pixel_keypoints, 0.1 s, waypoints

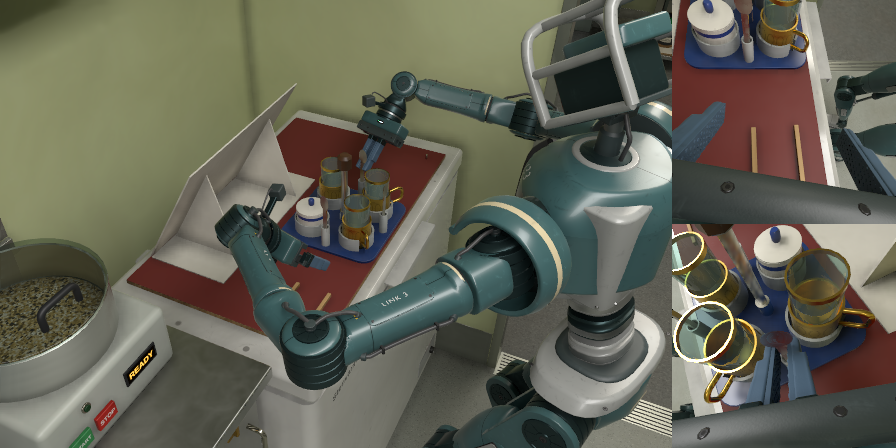R 67 -140 1593, -46 89 4, -75 -41 52, 9. L -69 52 1295, 45 22 86, 76 42 -50, 110. Base. Camera 1007, -1 -78 -63

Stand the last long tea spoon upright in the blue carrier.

R550343499533414499521407501 L430519500489561500440517500 B500500500
